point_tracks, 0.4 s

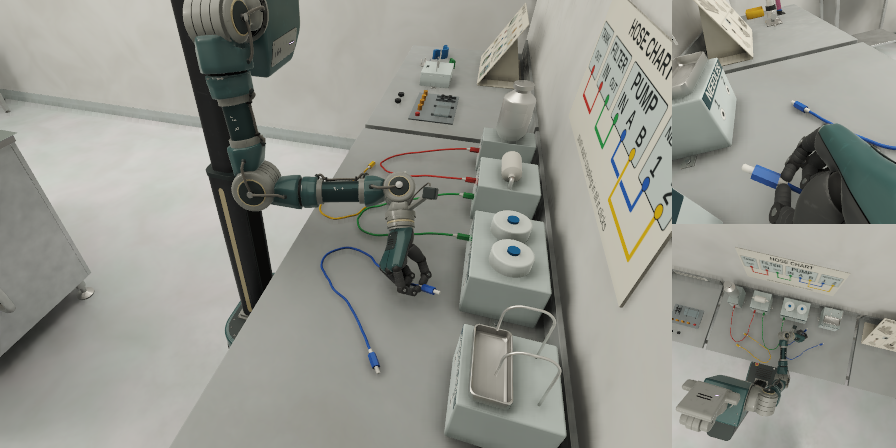R 179 140 836, 55 83 11, -70 52 -49, 0, tips 18 37 106, 19 54 107, 7 45 63, -10 43 55, -22 42 50. Base. Camera 687, -2 -77 -64
0: (390.2, 242.9, 0.824)
1: (423.7, 287.3, 0.841)
2: (418.0, 293.1, 0.831)
3: (0.018, 0.037, 0.106)
4: (0.019, 0.054, 0.107)
5: (0.007, 0.045, 0.063)
6: (-0.010, 0.043, 0.055)
7: (-0.022, 0.042, 0.050)
base: (0.000, 0.000, 0.000)

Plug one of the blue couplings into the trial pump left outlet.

0: (387.2, 231.9, 0.869)
1: (424.4, 267.3, 0.895)
2: (421.5, 273.3, 0.882)
3: (0.019, 0.044, 0.101)
4: (0.020, 0.048, 0.104)
